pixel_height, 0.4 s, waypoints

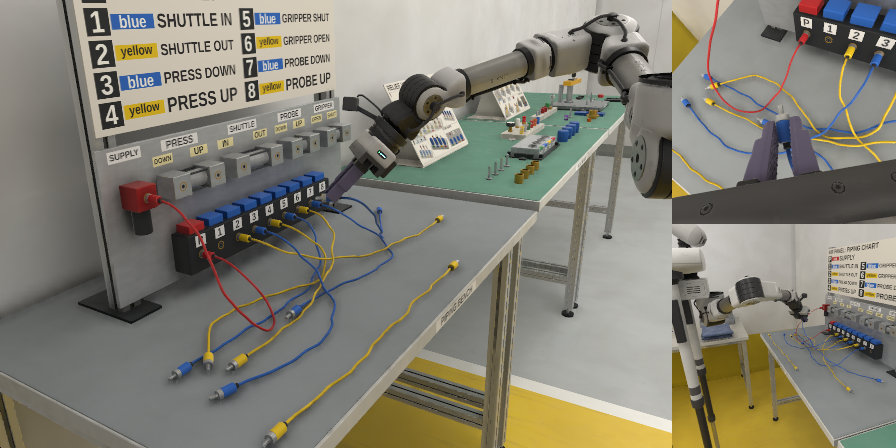R -12 286 979, -70 71 -9, -12 1 99, 14. Base. Camera 488, -1 33 94, 100 3 0

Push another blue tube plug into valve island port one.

R270234116500559500486 B500500500
